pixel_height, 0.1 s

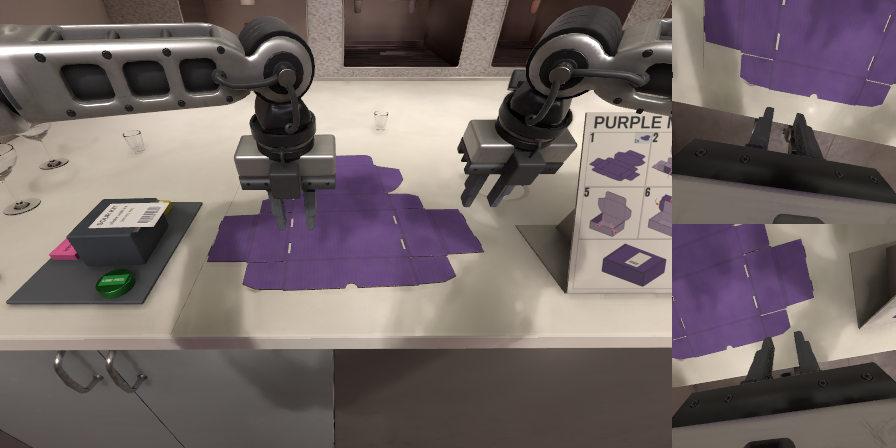R 214 250 382, 0 95 31, 100 0 1, 29. L -56 265 346, 0 99 14, 100 0 2, 29. Base. Head -1 38. Camera 430, 0 62 79, 100 0 0

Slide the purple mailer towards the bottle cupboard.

R469191162510500500471 L281209150511500500471 B500500500
